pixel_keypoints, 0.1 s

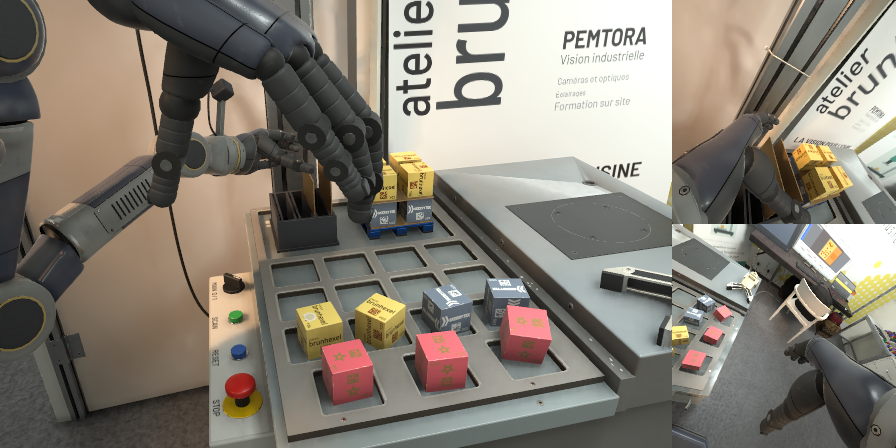R -45 -22 309, 2 90 44, 100 0 -5, 96, tips 15 -12 123, 21 106 124, 4 106 125, -13 107 122, -28 104 102. L -53 -120 907, 93 20 32, 21 43 -88, 96, tips 15 26 115, 21 -120 115, 4 -120 116, -13 -121 113, -28 -116 93. Base. Camera 1157, -2 -90 -44

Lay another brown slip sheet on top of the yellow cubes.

R403123502 L390392508464425506453393505t500500500r500500500l500500500 B500500500
